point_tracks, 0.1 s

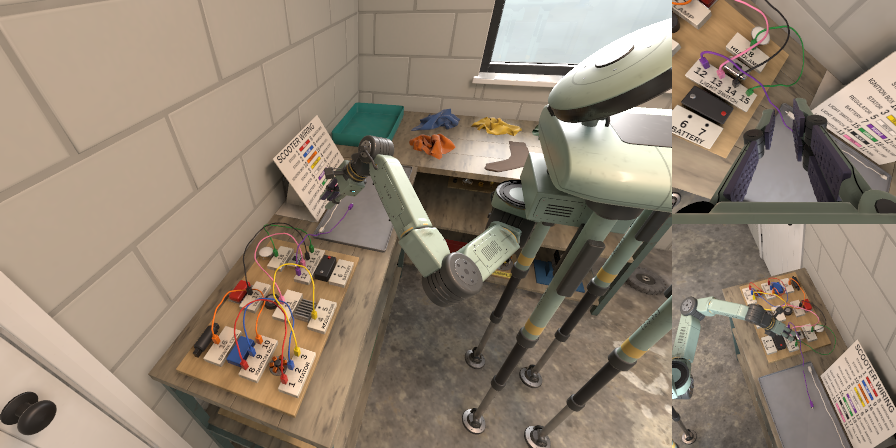R -21 -73 988, -50 46 73, -17 -88 44, 20. Base. Camera 812, -5 -76 -64
0: (348.7, 177.6, 0.900)
1: (329.4, 205.2, 0.979)
2: (327.2, 194.1, 0.997)
base: (0.000, 0.000, 0.000)

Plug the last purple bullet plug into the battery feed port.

0: (348.2, 170.6, 0.932)
1: (333.7, 199.8, 1.014)
2: (329.7, 189.6, 1.030)
